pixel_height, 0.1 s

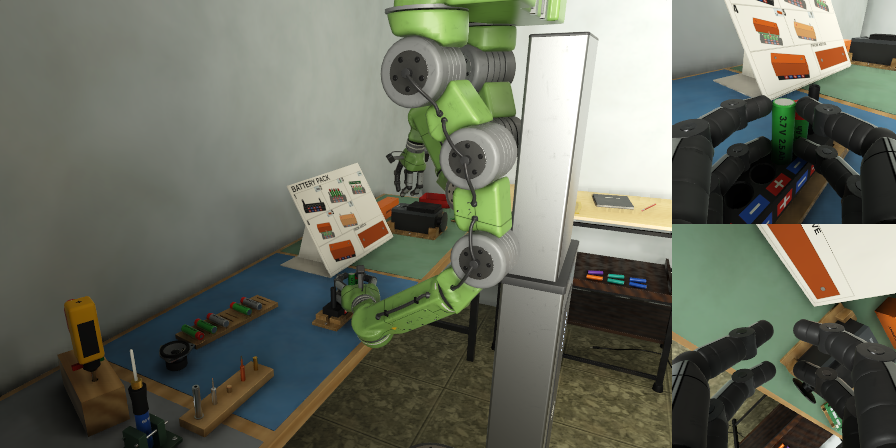R 221 383 1551, -12 94 32, -32 -34 88, 14, tips 18 -15 147, 18 15 146, -18 15 147, -18 -15 146. L 34 535 1170, -14 6 99, 99 0 14, 17, tips 18 16 146, 18 -17 146, -18 -17 146, -18 15 145. Base. Camera 599, 0 30 95, 100 2 0

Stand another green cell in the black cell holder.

R405189216500500500501t500500500i500500500m500500500r500500500 L351281065500500500501t500500500i500499499m500499499r500501499 B500500500
